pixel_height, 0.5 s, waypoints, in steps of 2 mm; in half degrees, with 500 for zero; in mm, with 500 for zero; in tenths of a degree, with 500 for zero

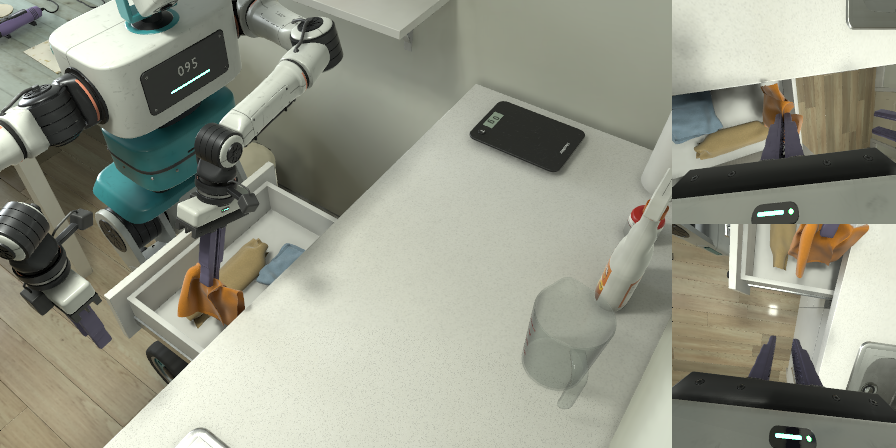R -414 842 543, 7 100 3, 80 -3 -61, 30. L -252 876 679, -19 94 -30, -56 -35 -75, 3. Base. Camera 1837, -2 74 68, 100 3 0

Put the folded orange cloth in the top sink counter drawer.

L218302440490503503497
